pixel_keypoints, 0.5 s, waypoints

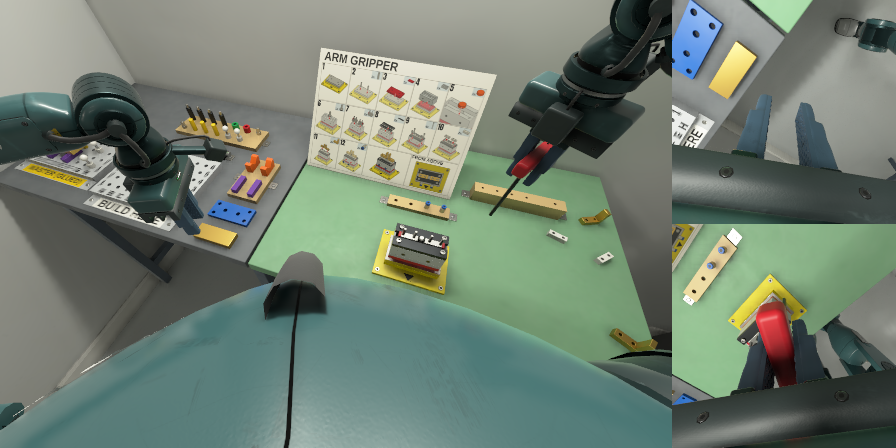R 282 -78 399, 0 58 82, 63 63 -45, 17. L -249 -6 466, 0 58 82, 11 81 -57, 24. Base. Head -6 55. Camera 559, 0 -57 -82

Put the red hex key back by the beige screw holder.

R828272685751376631765383659 L320418500 B500500500 E500500
